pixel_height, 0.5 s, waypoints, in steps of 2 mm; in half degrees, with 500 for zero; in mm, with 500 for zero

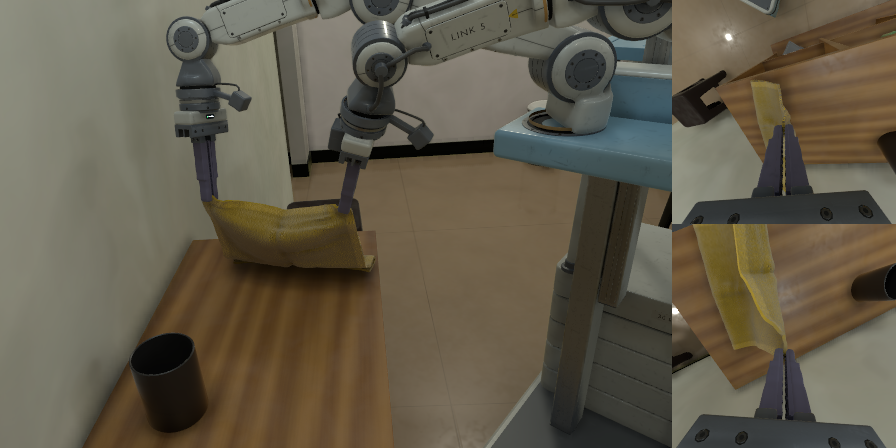R -239 352 816, -4 98 -20, -51 -19 -84, 3. L -11 352 744, -23 94 25, -24 20 -95, 3. Camera 1363, -3 46 89, 100 7 0

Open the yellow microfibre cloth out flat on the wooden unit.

R183297446498553511501 L327316446482484508501
